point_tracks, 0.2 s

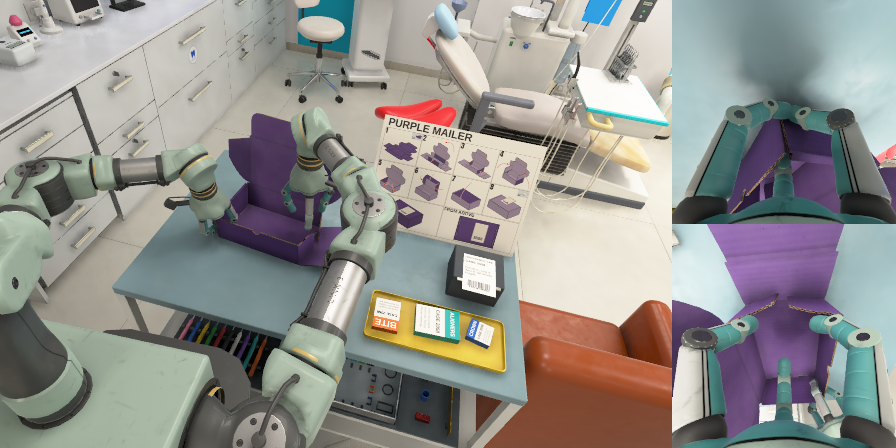R -71 -27 1031, -9 72 69, -82 34 -46, 66, tips 0 -41 146, 35 21 146, -35 21 146. L -302 10 1079, 0 57 82, -61 -65 46, 6, tips 0 11 142, 9 7 139, -8 -6 143. Base. Camera 809, 9 -72 -69
0: (308.5, 173.3, 0.949)
1: (320.9, 206.6, 1.051)
2: (291.4, 218.0, 1.012)
3: (0.000, -0.041, 0.146)
4: (0.035, 0.021, 0.146)
5: (-0.035, 0.021, 0.146)
10: (207.0, 198.1, 0.981)
11: (216.3, 223.8, 1.085)
12: (221.1, 230.2, 1.073)
13: (0.000, 0.011, 0.142)
14: (0.009, 0.007, 0.139)
15: (-0.008, -0.006, 0.143)
base: (0.000, 0.000, 0.000)

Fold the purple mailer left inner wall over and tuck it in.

0: (309.0, 177.0, 0.961)
1: (321.2, 209.3, 1.064)
2: (292.1, 220.9, 1.024)
4: (0.036, 0.021, 0.146)
10: (207.2, 198.4, 0.982)
11: (215.7, 223.3, 1.087)
12: (221.6, 231.2, 1.073)
13: (0.003, -0.008, 0.129)
14: (-0.013, 0.007, 0.126)
15: (0.002, 0.019, 0.129)
